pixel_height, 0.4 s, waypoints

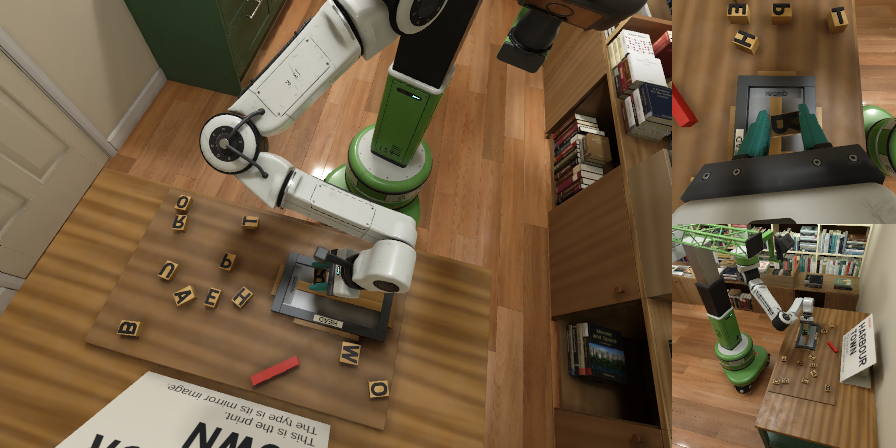R -2 701 183, -57 81 14, 9 -10 99, 41. Base. Camera 794, 5 91 41, 100 -6 0

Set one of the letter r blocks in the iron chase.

R352300088504511509490
